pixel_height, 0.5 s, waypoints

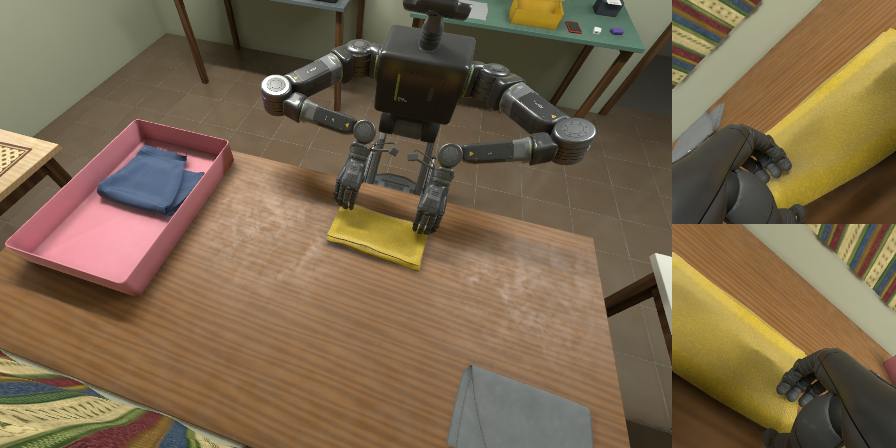R 71 831 671, -5 99 -14, -34 -15 -93, 38, tips 15 20 124, 21 73 125, 4 73 125, -13 74 122, -28 76 109. L 279 830 585, -5 99 -14, 40 15 90, 38, tips 15 -21 124, 21 -73 125, 4 -73 126, -13 -74 122, -27 -76 109. Base. Camera 870, 2 82 57, 100 -2 0

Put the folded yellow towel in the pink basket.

R351205019501500500501t500500500i500500500m500500500r500500500l500500500 L417227019501500500499t500500500i500500500m500500500l500500500
